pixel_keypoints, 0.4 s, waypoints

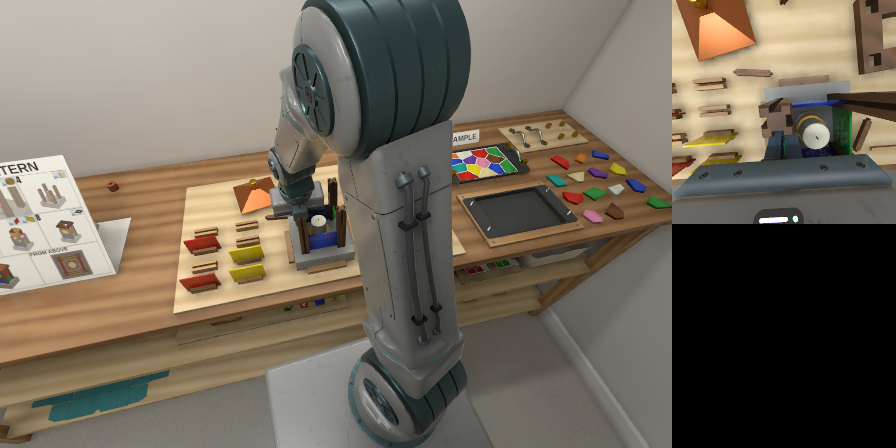R -88 -10 741, -4 46 89, 97 -18 14, 3. Camera 682, 0 -62 -78

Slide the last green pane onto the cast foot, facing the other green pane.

R460453499455494498472491501
